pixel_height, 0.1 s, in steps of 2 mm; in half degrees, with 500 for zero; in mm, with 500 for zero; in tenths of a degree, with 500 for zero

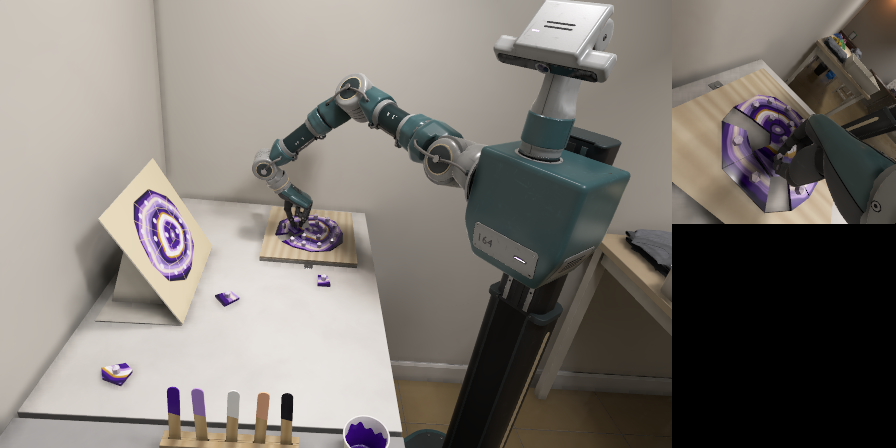R -50 665 1240, -1 100 0, 98 1 20, 1, tips 15 35 124, 16 58 125, 7 45 63, -10 43 56, -22 42 51. Base. Camera 1512, 5 47 88, 99 -10 0

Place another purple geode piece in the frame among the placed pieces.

R296223422500503500499t501510497i502489496m500499501r500500500l501500500 B500500500
